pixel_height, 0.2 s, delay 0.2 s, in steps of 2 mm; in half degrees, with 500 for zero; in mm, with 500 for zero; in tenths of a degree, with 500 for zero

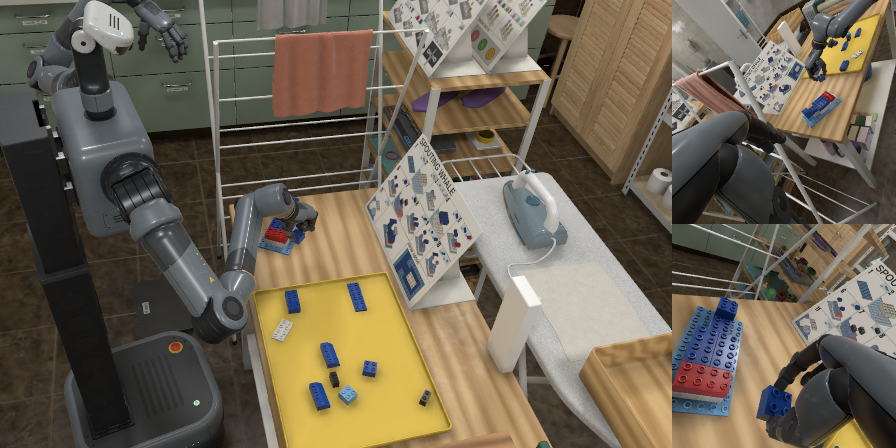R -19 1223 1270, 0 100 0, 68 0 74, 13, tips 16 27 123, 25 68 124, 6 45 64, -14 42 56. L -435 925 1671, 0 100 0, -93 0 38, 96, tips 17 13 122, 29 -106 123, 6 -107 125, -18 -107 121. Base. Camera 2129, 5 68 73, 100 -7 0

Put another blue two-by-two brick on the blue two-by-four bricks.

R283214449500475500487t504518495i499481494m500500500r500500500 L159051602500500500500
